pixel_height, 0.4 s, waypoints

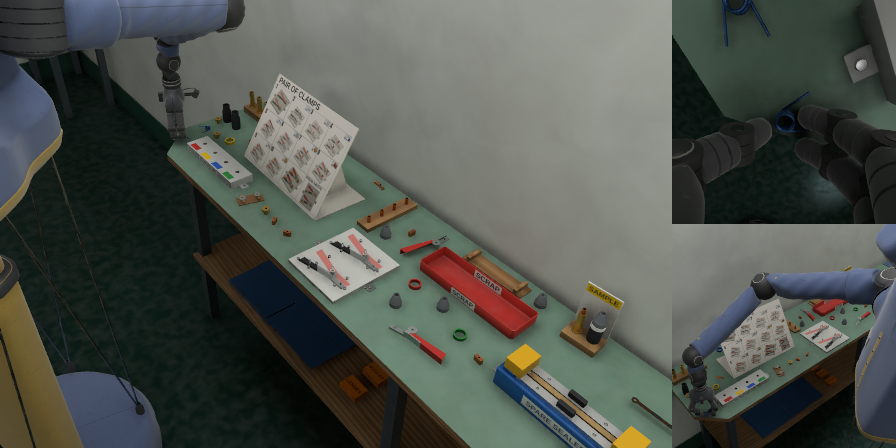R -521 1141 1920, -1 100 2, 14 2 -99, 20, tips 0 -22 176, 15 21 178, -15 21 178. Base. Camera 1163, 2 63 78, 100 -2 0

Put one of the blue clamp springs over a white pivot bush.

R178131021500500500488t500507500i500495500m500493500 B500500500
